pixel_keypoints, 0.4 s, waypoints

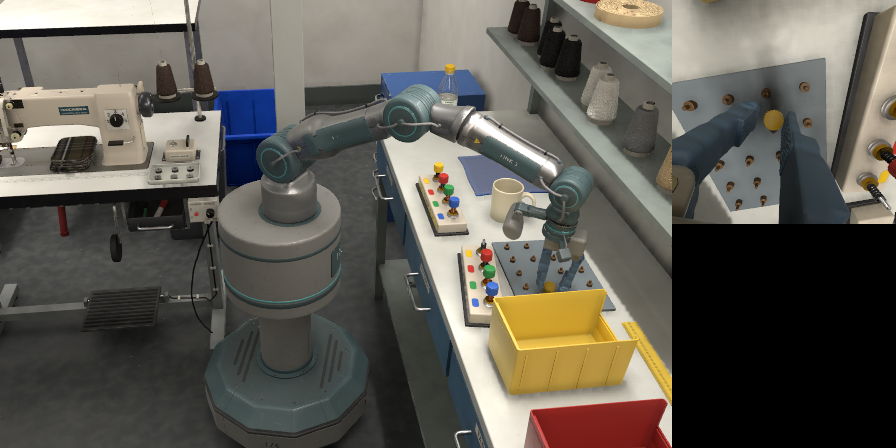R 470 130 1565, -5 82 58, -93 -25 27, 32. Camera 1025, 0 -83 -56

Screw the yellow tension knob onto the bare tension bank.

R717529506
